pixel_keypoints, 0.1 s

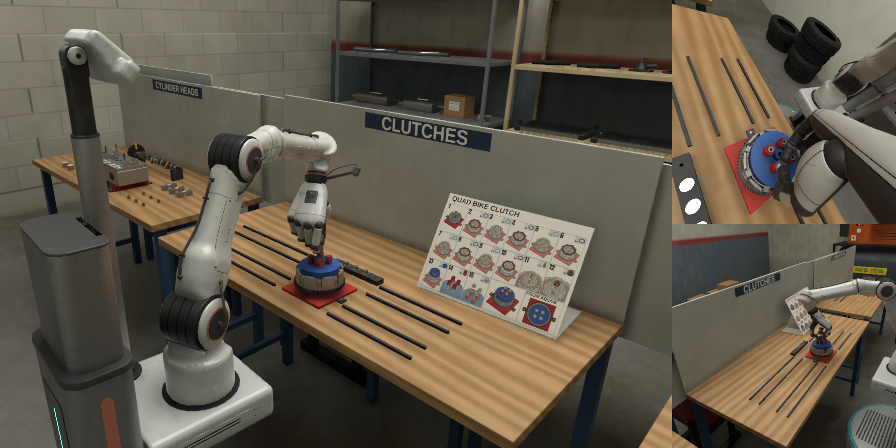R -49 74 1561, 4 85 52, -23 52 -82, 0, tips 23 51 155, 27 79 157, 9 62 91, -14 58 81, -31 59 73. Base. Camera 755, 2 -93 -36

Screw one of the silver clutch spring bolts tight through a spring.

R478482505486533502480540501t505518490i502484491m500502498r500502498l500501499 B500500500
